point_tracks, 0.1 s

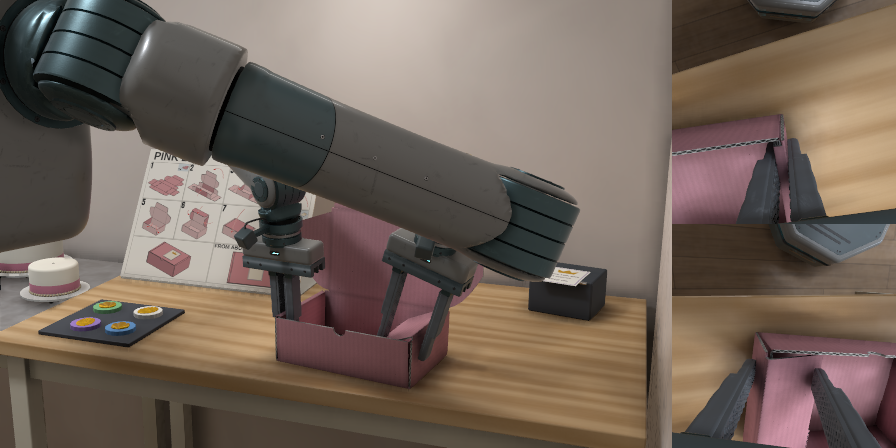R 106 179 1276, -23 89 40, -84 -39 37, 61. L -79 183 1381, 4 95 30, -88 -11 46, 9. Base. Camera 529, 0 -97 -23
0: (425.1, 272.2, 1.229)
1: (426.9, 351.4, 1.261)
2: (381.1, 328.5, 1.291)
10: (282.9, 265.8, 1.344)
11: (280.0, 331.9, 1.388)
12: (294.9, 334.8, 1.374)
base: (0.000, 0.000, 0.000)

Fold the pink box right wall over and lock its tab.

0: (408.6, 279.0, 1.241)
1: (425.4, 356.5, 1.265)
2: (383.0, 344.7, 1.297)
10: (282.9, 266.1, 1.344)
11: (280.8, 332.2, 1.387)
12: (294.2, 334.9, 1.375)
